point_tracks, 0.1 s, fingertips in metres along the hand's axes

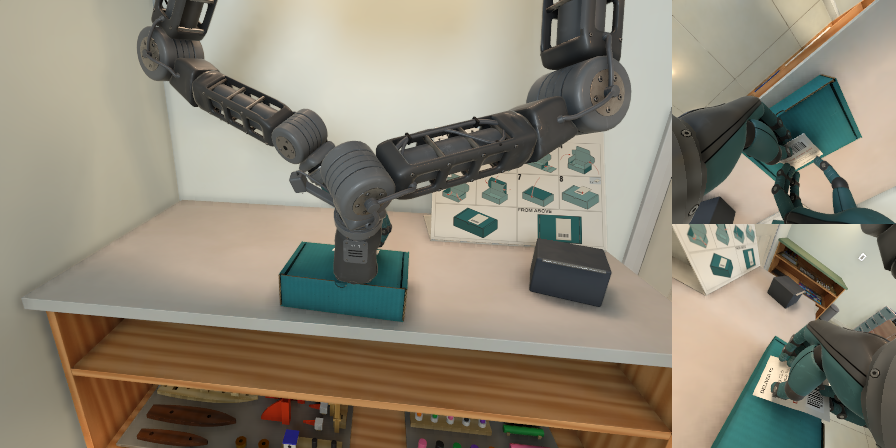R 47 28 728, 2 91 42, 98 6 -17, 36, tips 15 21 124, 21 73 126, 4 72 125, -13 73 121. L 31 49 654, 15 -1 99, 8 -100 -3, 0, tips 15 -40 124, 24 -51 125, 6 -51 125, -10 -43 56. Base. Camera 387, 2 -93 -36
0: (360.5, 177.2, 0.678)
1: (345.3, 236.5, 0.733)
2: (374.7, 238.5, 0.723)
3 thumb: (0.015, 0.021, 0.124)
4 index: (0.021, 0.073, 0.126)
5 middle: (0.004, 0.072, 0.125)
6 ring: (-0.013, 0.073, 0.121)
10: (344.5, 259.0, 0.536)
11: (353.6, 245.7, 0.654)
12: (352.6, 257.3, 0.655)
13 thumb: (0.015, -0.040, 0.124)
14 index: (0.024, -0.051, 0.125)
15 middle: (0.006, -0.051, 0.125)
16 ring: (-0.010, -0.043, 0.056)
base: (0.000, 0.000, 0.000)

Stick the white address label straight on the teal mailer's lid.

0: (360.4, 177.1, 0.678)
1: (345.1, 236.5, 0.733)
2: (374.6, 238.5, 0.723)
10: (343.3, 259.4, 0.534)
11: (353.2, 246.0, 0.652)
12: (352.3, 257.7, 0.653)
13 thumb: (0.016, -0.056, 0.118)
14 index: (0.022, -0.045, 0.123)
15 middle: (0.005, -0.043, 0.121)
